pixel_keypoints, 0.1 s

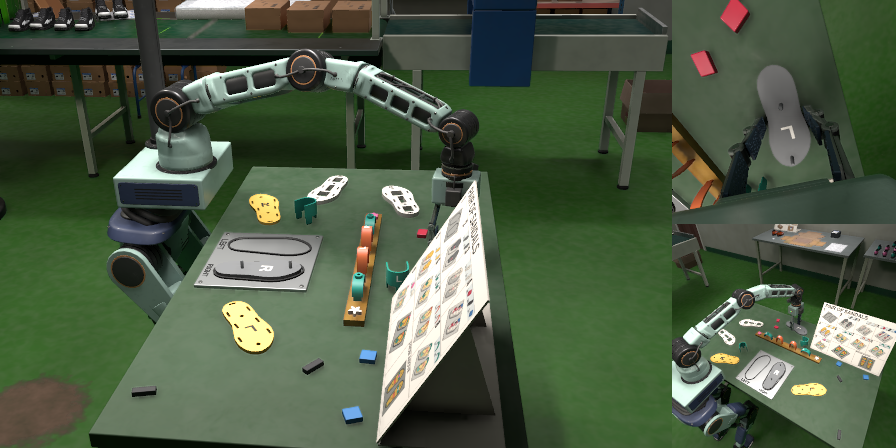R 257 59 1639, 3 90 43, 96 9 -26, 67. Base. Camera 1616, -3 -90 -43

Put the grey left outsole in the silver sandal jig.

R618462499598534498632539500 B500500500
